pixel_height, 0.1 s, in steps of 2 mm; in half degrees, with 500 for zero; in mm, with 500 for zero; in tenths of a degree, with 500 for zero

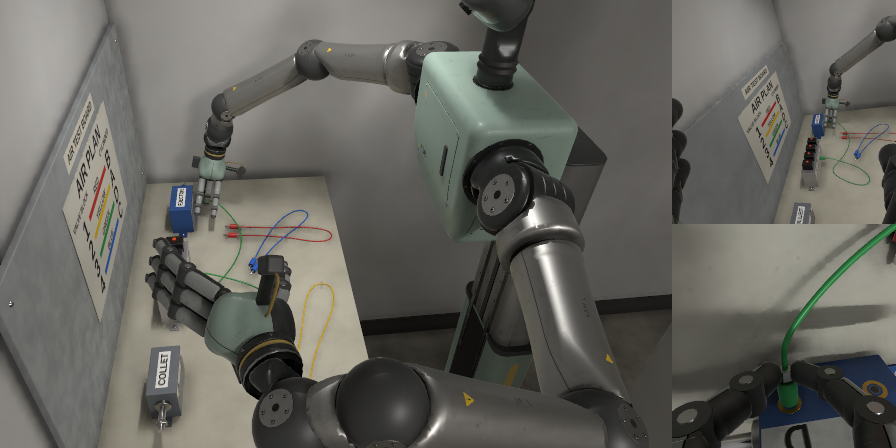R -339 1011 1343, -22 97 -13, 14 -10 -98, 4, tips 0 -11 144, 23 99 132, 0 11 146, -23 99 132. L -109 455 470, -42 10 90, 87 34 36, 126, tips 0 76 145, 23 -74 147, 0 -74 147, -23 -74 147. Base. Camera 1939, 3 63 78, 100 -5 0

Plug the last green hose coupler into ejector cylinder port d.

R202198465500500501496t500525485i500494505m500461472r500494505 L222268742 B500500500
